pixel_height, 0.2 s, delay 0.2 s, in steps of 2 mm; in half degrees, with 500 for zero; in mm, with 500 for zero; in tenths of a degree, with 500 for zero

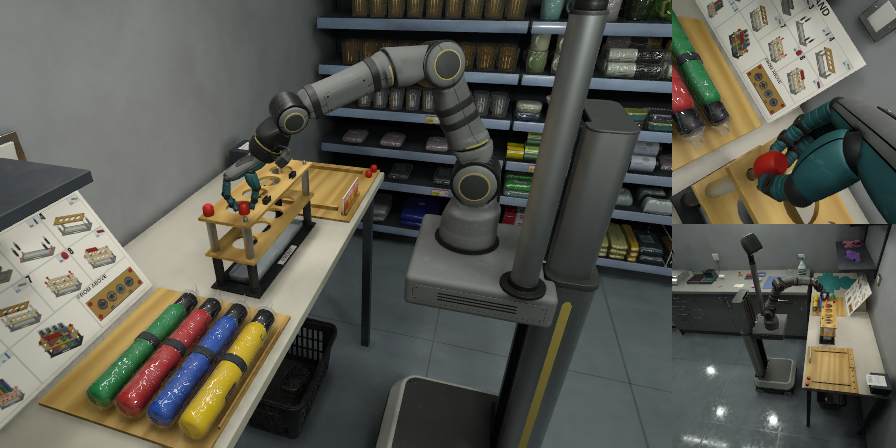R -200 437 827, 0 100 1, -100 0 -3, 17, tips 12 24 104, 18 55 105, 3 53 105. Base. Camera 1524, -1 51 86, 100 2 0

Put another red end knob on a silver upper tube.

R244207540498500498485t502509498i500494498m500498499
